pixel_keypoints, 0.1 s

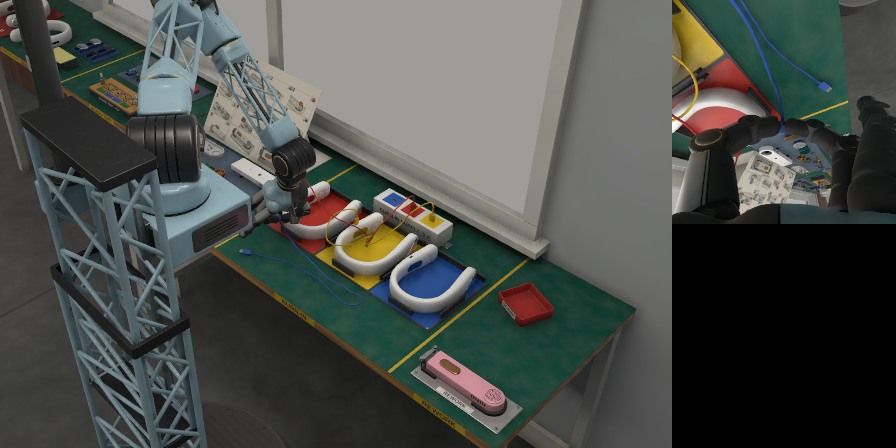R -153 -9 2238, -18 54 82, -96 8 -27, 4, tips 0 -17 158, 30 102 173, 0 11 160, -30 105 172. Base. Camera 1489, 0 -78 -62

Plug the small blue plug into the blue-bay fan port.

R459445490454483490448482492t500509495i500495503m500488494r500503498 B500500500
